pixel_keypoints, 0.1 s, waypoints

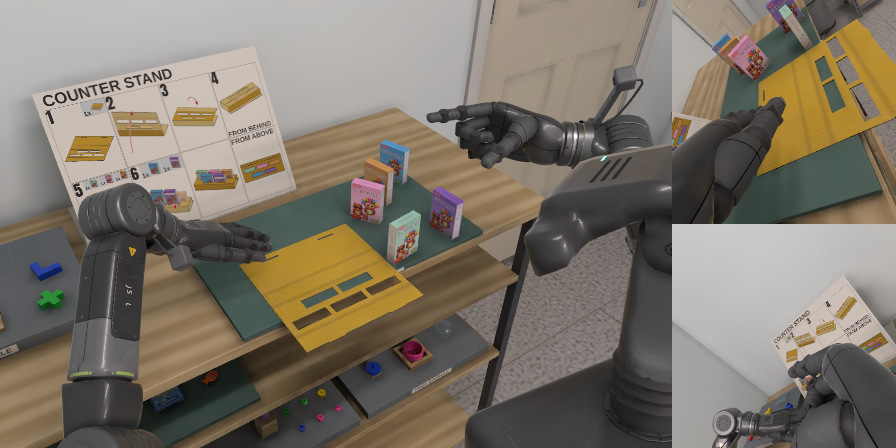R 163 -113 774, -88 30 -36, -47 -58 67, 72, tips 15 -12 123, 16 105 124, 6 43 75, -10 40 66, -21 39 60. L -181 93 913, 5 76 64, -70 49 -53, 28, tips 55 -104 75, 26 -141 100, 4 -153 102, -18 -145 97, -39 -120 89. Base. Camera 697, 0 -80 -60

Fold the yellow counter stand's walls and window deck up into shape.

R643414484573469509550426522t500500500i500500500m500500500r499499500l500500500 L369508507372607508395583505i500497496m500500500r500500500l499497497 B500500500
